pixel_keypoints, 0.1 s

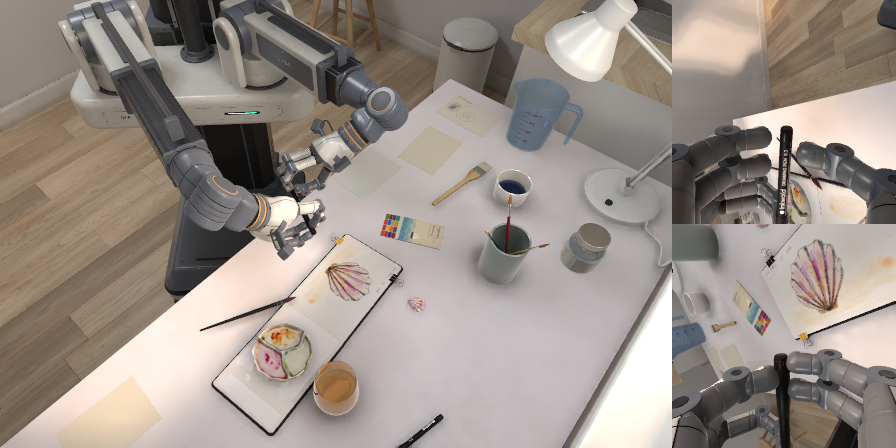R -45 8 914, 56 16 81, -70 61 36, 5, tips 0 -12 129, 12 10 130, -12 10 131. L -94 -71 956, -78 58 24, 46 26 85, 18, tips 0 18 130, 12 -17 131, -12 -17 130. Camera 1623, -1 -60 -80

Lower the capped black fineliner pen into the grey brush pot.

R433488500479500501472509499t500514495i500482484m500481483 L499389500456449497448441503t500495500i500505500m500505500
